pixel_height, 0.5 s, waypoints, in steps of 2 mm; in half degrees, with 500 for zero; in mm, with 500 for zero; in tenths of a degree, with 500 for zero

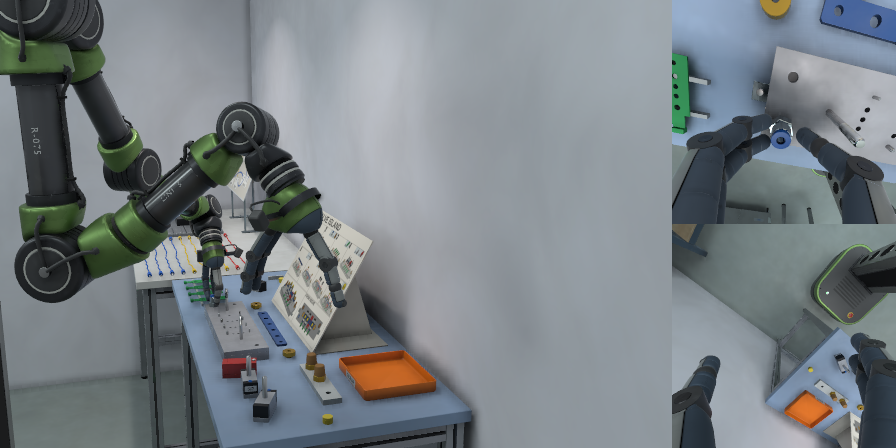R -62 306 993, 0 100 0, -88 0 48, 126, tips 0 -75 146, 12 74 147, -12 74 147. L -329 596 1870, 0 100 0, 41 0 -91, 24, tips 0 21 146, 12 -20 147, -12 -20 147. Base. Camera 1453, 0 21 98, 100 0 0

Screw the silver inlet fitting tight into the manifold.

R292288574500500500500t500500500i500500500m500500500 L213296429500500500476t500491500i500510500m500506500 B500500500
